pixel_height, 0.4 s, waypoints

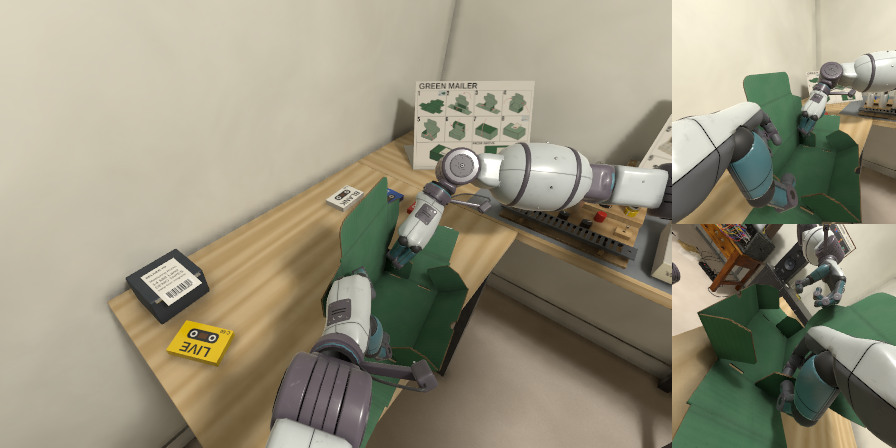R 145 567 538, -33 94 5, -55 -15 -82, 0, tips 22 46 132, 28 63 136, 9 56 78. L 70 478 329, 40 83 39, 22 33 -92, 35, tips 23 -20 140, 23 -96 142, 8 -54 93. Base. Camera 615, 0 64 77, 100 0 0

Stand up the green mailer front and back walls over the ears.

R396263043500500500500t506513494i503487492m500499501 L365334129507473480499t499499500i500499500m500500500 B500500500
